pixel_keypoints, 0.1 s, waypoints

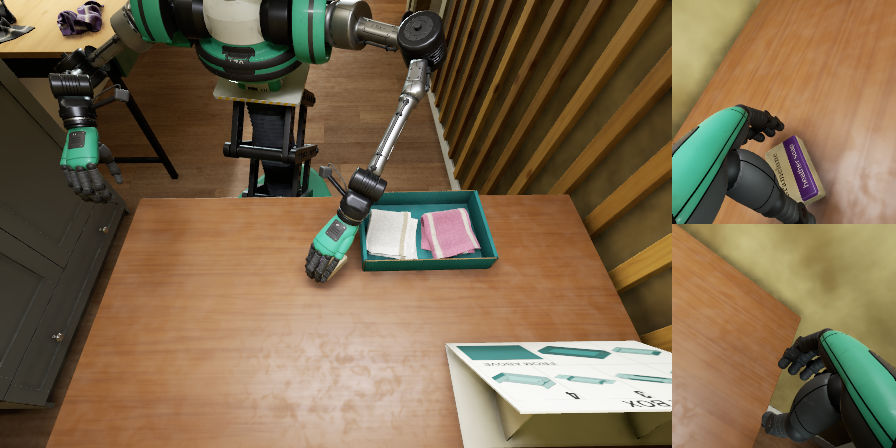R -512 -83 777, 12 71 69, 10 69 -72, 53, tips 15 13 124, 21 81 125, 4 82 125, -13 81 121, -28 83 110. L -23 76 824, -3 52 85, 67 -62 41, 96, tips 15 11 123, 21 -104 125, 4 -105 126, -13 -105 122, -28 -104 103. Base. Camera 774, 0 -55 -84

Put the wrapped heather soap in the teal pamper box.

R244375501283432497272458503t500500500i500499500m500500500r500499500 L490511509505524508473571508t500500500i500499500m500500500r501500500l500500500 B501500500
